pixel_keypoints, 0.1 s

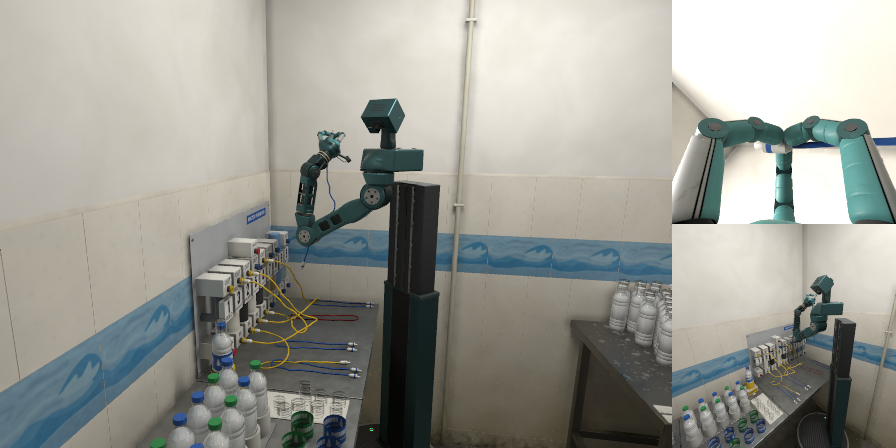R -10 -388 1852, 15 -64 75, -82 34 46, 9, tips 0 -9 134, 8 5 133, -17 10 138. Base. Camera 849, 1 -98 -20

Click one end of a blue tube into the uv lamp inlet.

R492387500498364501495366498t500512491i482490484m528485477 B500500500
